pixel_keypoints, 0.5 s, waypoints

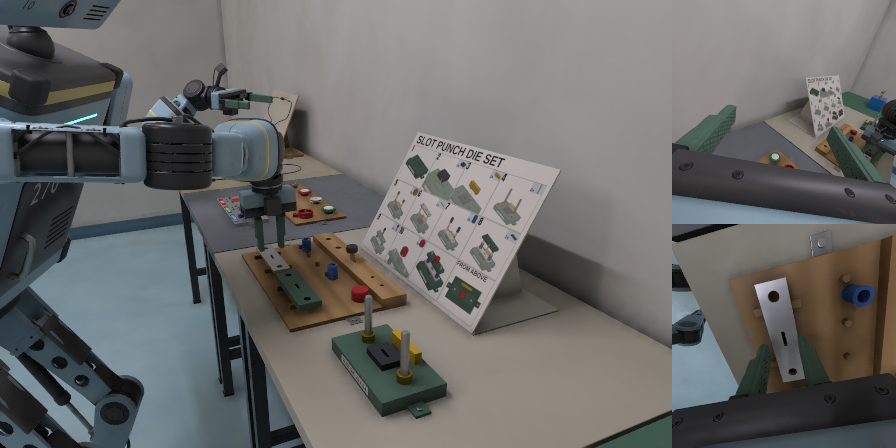R -141 42 1088, 2 94 34, 92 -16 37, 33. L -224 -348 1433, 91 19 -37, -41 35 -84, 110. Camera 1260, -2 -94 -34

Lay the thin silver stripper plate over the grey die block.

R432467511421550508451540513 L387311500
